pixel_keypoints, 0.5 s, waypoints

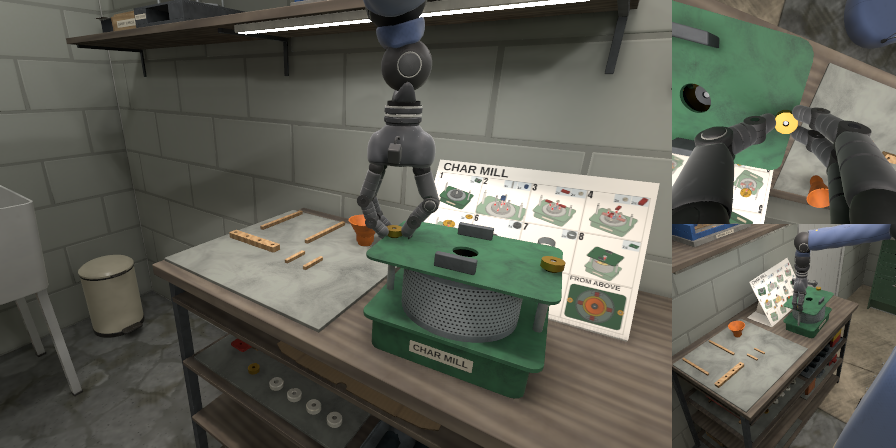R 107 2 669, 0 93 36, -94 -13 32, 19, tips 0 -21 176, 15 20 177, -15 21 178. Base. Camera 433, 1 -94 -35

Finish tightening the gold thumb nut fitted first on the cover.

R562401498561505492554497504t500528487i500480492m500479492 B500500500
